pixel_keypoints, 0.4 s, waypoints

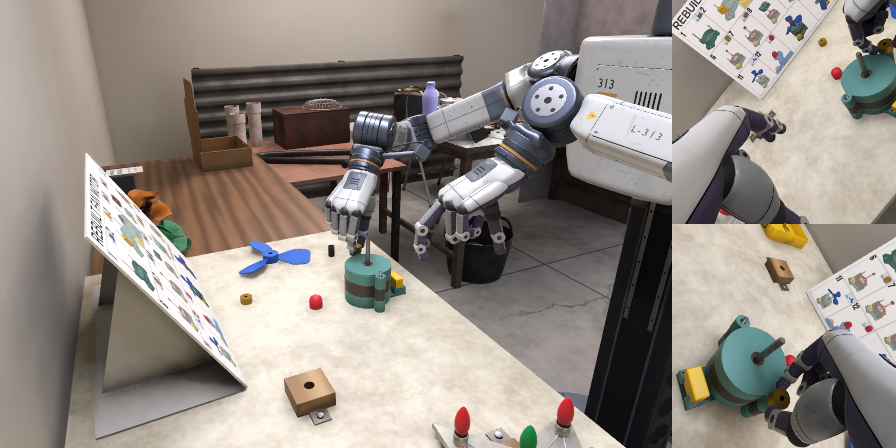R 39 40 895, -1 93 38, -45 33 -83, 9, tips 15 30 124, 15 63 125, 6 44 74, -10 40 66, -22 39 60. L 182 36 694, 2 93 38, 100 -5 5, 96, tips 15 11 123, 24 -104 125, 6 -104 125, -10 -40 66, -21 -39 60. Base. Camera 462, -2 -92 -38

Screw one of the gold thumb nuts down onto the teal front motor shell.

R521439500523529492515533508t501515496i502487496m500500495r500500496l501501496 L630416500660532500585538500t500500500i500500500m500500500r500500500l500500500 B500500500
